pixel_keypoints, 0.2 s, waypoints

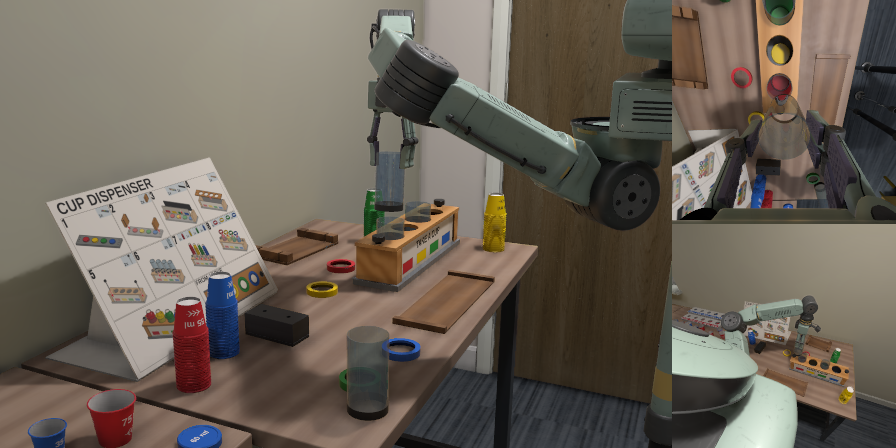R 106 -129 1412, -2 98 19, 88 11 -46, 55. Base. Camera 507, -1 -96 -26

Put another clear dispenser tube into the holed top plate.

R565294536548382533578385537 B500500500
